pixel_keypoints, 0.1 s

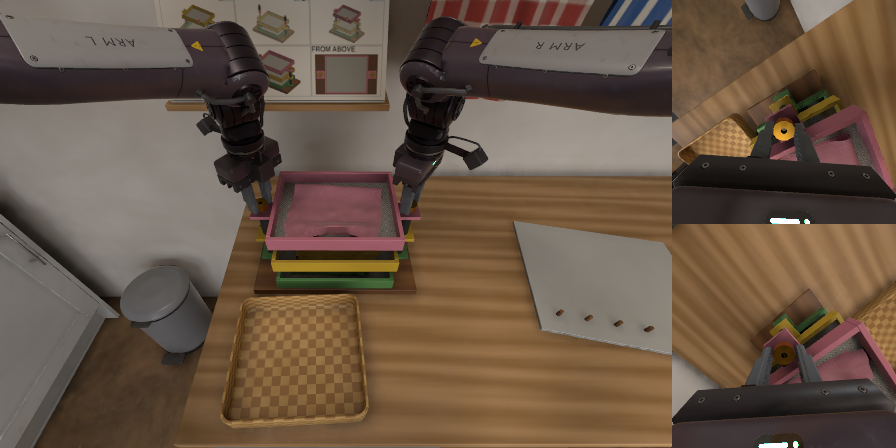R 150 -45 596, 0 68 74, -58 60 -55, 33. L -154 -45 596, 0 68 73, 59 -60 55, 27. Base. Head 0 47. Camera 594, 0 -68 -73

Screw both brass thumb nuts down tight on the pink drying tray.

R585390501579453505566479495 L410389502435453508412479494 B500500500
